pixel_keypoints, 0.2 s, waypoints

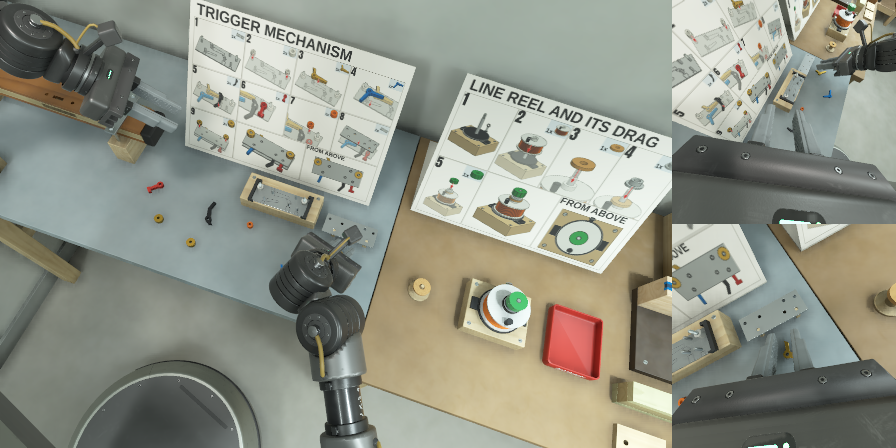R 13 49 859, 32 -18 93, 81 56 -17, 20. L -273 -177 729, 70 32 64, -5 91 -41, 26. Base. Camera 843, 9 -41 -91

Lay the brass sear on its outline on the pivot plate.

R483562505 L259280500 B500500500
